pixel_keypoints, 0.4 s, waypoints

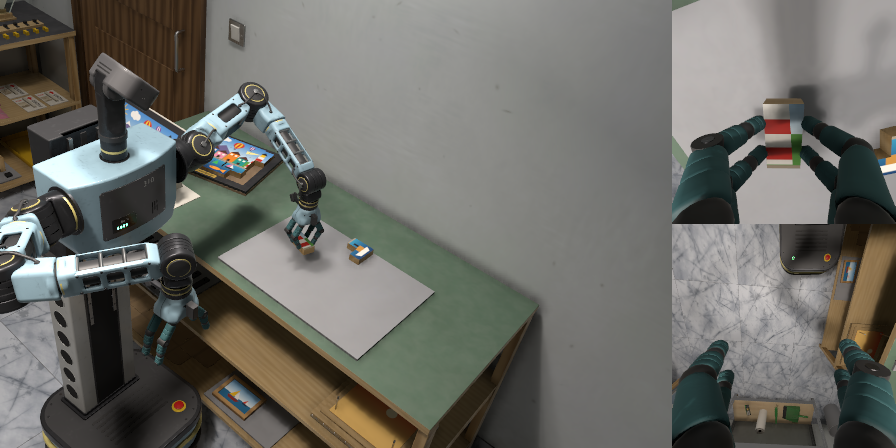R -332 235 1304, -15 79 60, 57 -43 71, 112, tips 19 -66 131, 19 66 131, -19 66 131, -19 -66 131. L -103 50 1961, -14 79 59, 82 -24 52, 34, tips 19 25 131, 19 -26 131, -19 -26 131, -19 25 131. Base. Camera 1301, 15 -79 -59

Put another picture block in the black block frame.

R341604500317693500364641500 L453428562455474555443473564t500492498i500515496m500514496r500486496 B500500500
